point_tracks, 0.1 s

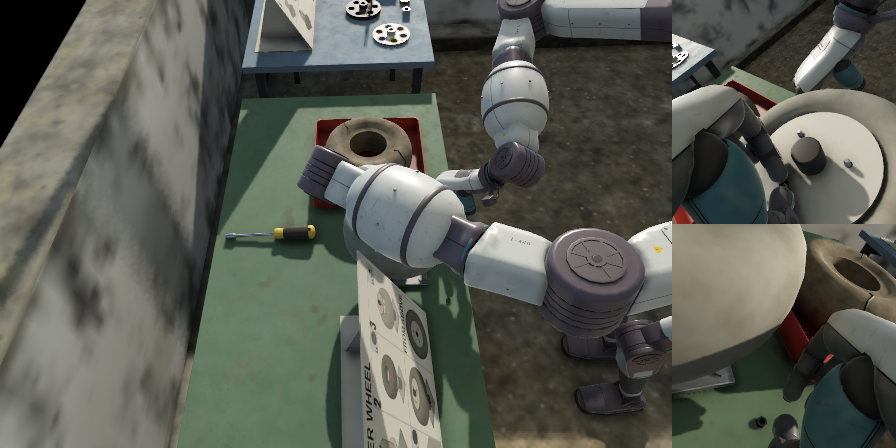R 271 -19 1265, -4 68 73, -75 -50 43, 6, tips 25 39 133, 26 77 135, 9 54 93. L 93 -18 1104, 17 66 73, -46 71 -53, 0, tips 24 -43 134, 27 -70 136, 8 -56 79. Base. Camera 1043, -4 -60 -80
0: (453.8, 179.7, 1.178)
1: (447.9, 218.1, 1.260)
2: (439.2, 213.0, 1.271)
3: (0.025, 0.039, 0.133)
4: (0.026, 0.077, 0.135)
5: (0.009, 0.054, 0.093)
10: (371.0, 174.8, 1.016)
11: (375.9, 218.1, 1.098)
12: (379.7, 211.7, 1.109)
13: (0.024, -0.043, 0.134)
14: (0.027, -0.070, 0.136)
15: (0.008, -0.056, 0.079)
base: (0.000, 0.000, 0.000)

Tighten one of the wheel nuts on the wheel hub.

0: (454.2, 179.6, 1.178)
1: (448.2, 218.0, 1.260)
2: (439.5, 212.9, 1.271)
3: (0.025, 0.039, 0.132)
4: (0.027, 0.076, 0.135)
5: (0.008, 0.054, 0.093)
10: (370.6, 179.0, 1.008)
11: (378.1, 220.0, 1.094)
12: (377.7, 212.0, 1.108)
13: (0.025, -0.040, 0.134)
14: (0.027, -0.073, 0.136)
